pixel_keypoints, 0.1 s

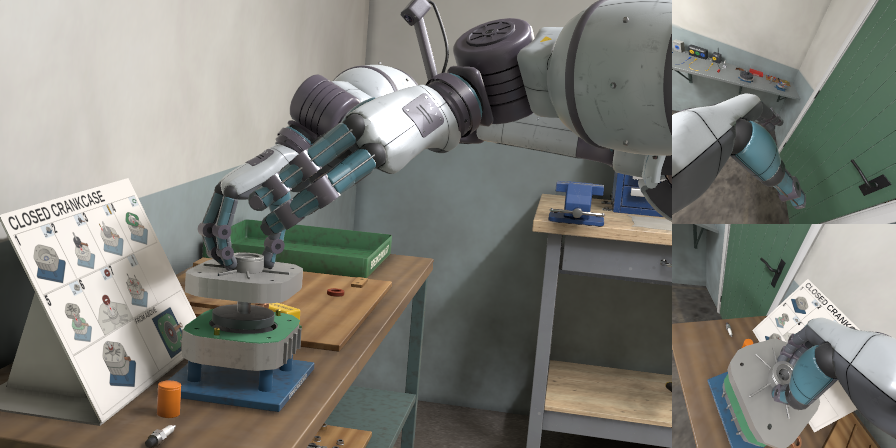R -130 47 1571, -8 99 12, -91 -2 -41, 40, tips 22 27 153, 34 88 155, 9 88 155. L -46 -32 1006, -82 52 23, 15 -20 97, 119, tips 21 14 152, 30 -130 154, 6 -130 154. Base. Camera 1380, 7 -98 -17

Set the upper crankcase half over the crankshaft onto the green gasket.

R418441501426562499397561503t505542485i498478493m498478491 L557345500t500500500i500500500m500500500 B500500500
